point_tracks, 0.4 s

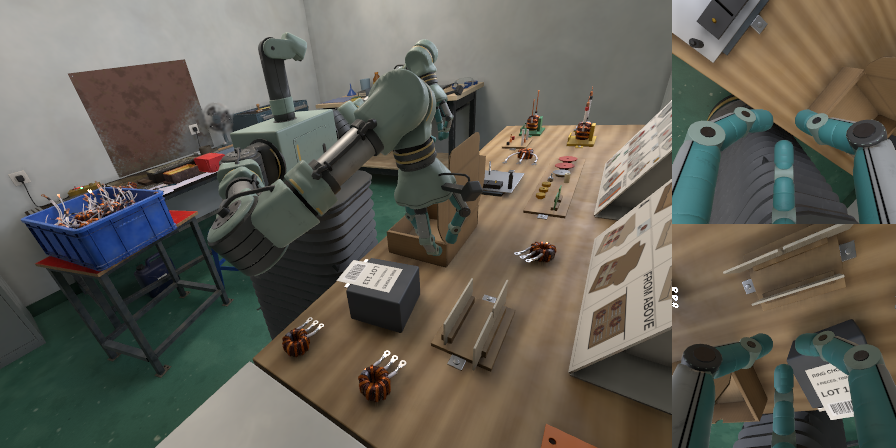R 176 28 546, 36 81 46, -93 34 14, 24, tips 0 -20 147, 17 10 146, -17 10 146. L 321 -273 985, 28 95 15, 48 0 -88, 24, tips 0 20 147, 17 -10 147, -18 -10 147. Base. Camera 472, -16 -88 -46
0: (420.7, 178.2, 0.491)
1: (449.7, 235.0, 0.543)
2: (425.0, 243.4, 0.549)
3: (0.000, -0.020, 0.147)
4: (0.017, 0.010, 0.146)
5: (-0.017, 0.010, 0.146)
10: (429.4, 96.0, 0.967)
11: (444.0, 133.2, 0.966)
12: (433.2, 136.6, 1.004)
13: (0.000, 0.020, 0.147)
14: (0.017, -0.010, 0.147)
15: (-0.018, -0.010, 0.147)
base: (0.000, 0.000, 0.000)

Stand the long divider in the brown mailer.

0: (450.5, 195.7, 0.463)
1: (474.2, 256.8, 0.514)
2: (445.6, 258.4, 0.532)
4: (0.018, 0.010, 0.147)
5: (-0.018, 0.010, 0.147)
10: (429.3, 95.9, 0.967)
11: (444.0, 133.1, 0.966)
12: (433.1, 136.6, 1.005)
15: (-0.017, -0.010, 0.147)
